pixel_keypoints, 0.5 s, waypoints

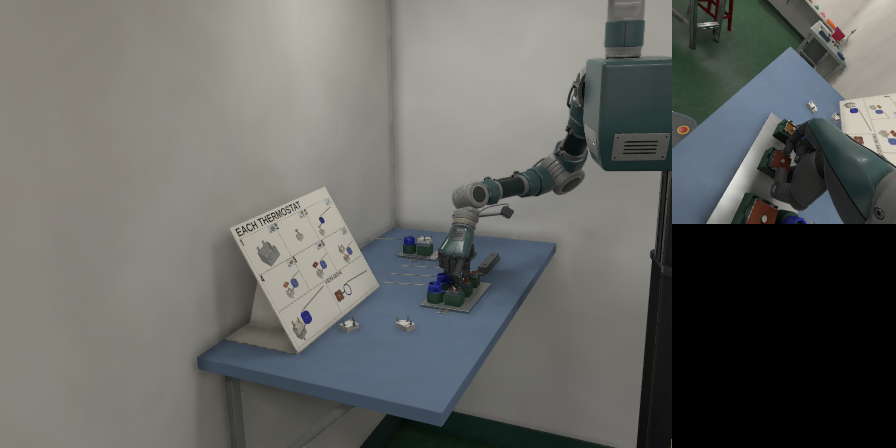R 314 146 1672, 4 95 30, -48 28 -83, 11, tips 17 27 107, 18 63 108, 6 44 67, -10 42 59, -22 40 54. Base. Camera 642, -5 -96 -27

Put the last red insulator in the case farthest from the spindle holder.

R624505505626568507619576503t499494500i499508500m500499505r500498504l500500502 B500500500
